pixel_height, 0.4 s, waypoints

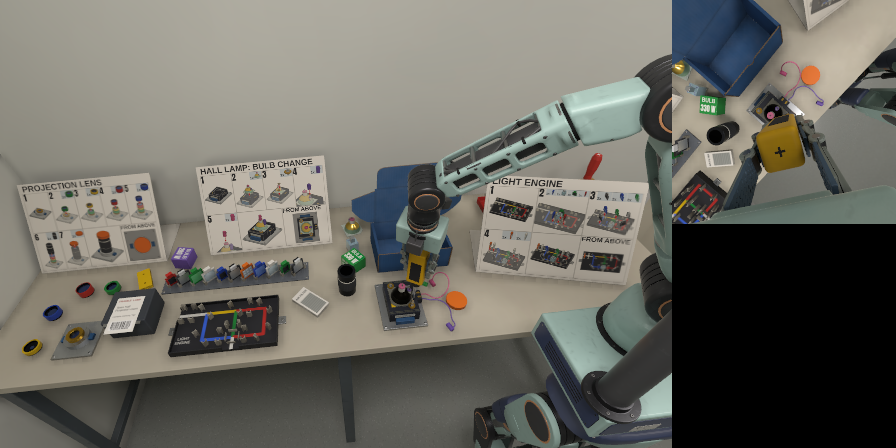R 164 682 574, 8 98 17, 88 1 -48, 41. Base. Camera 896, -4 68 73, 100 5 0

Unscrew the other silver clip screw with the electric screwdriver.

R416261227500500500492 B500500500
